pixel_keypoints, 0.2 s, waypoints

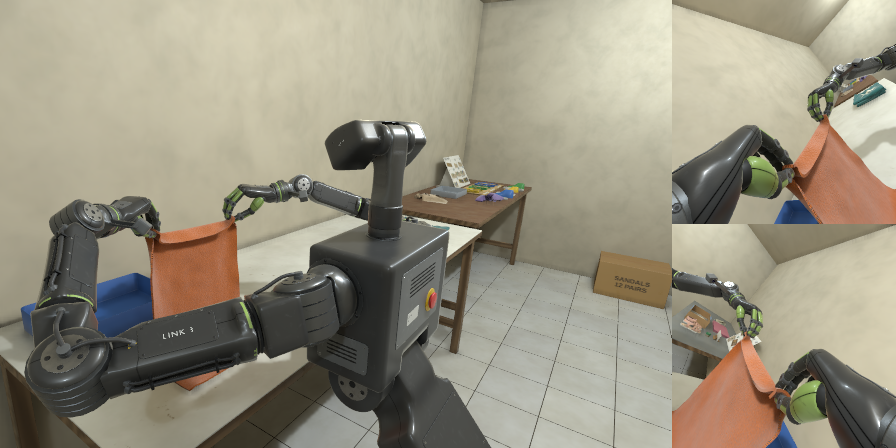R -288 -18 1143, -63 77 -10, -63 -58 -52, 1, tips 15 42 123, 21 58 125, 4 57 126, -13 52 122, -28 54 109. L -422 18 940, 3 54 84, -12 83 -54, 0, tips 17 -43 123, 21 -57 125, 4 -56 125, -13 -51 122, -28 -53 110. Base. Camera 1438, 5 -96 -27

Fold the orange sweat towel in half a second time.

R413457533387506532383503536t502509497i500493498m500495497r500500500l500500500 L280488534303535531306524531t500492497i499508497m500503499r500499500l500500500 B500500500
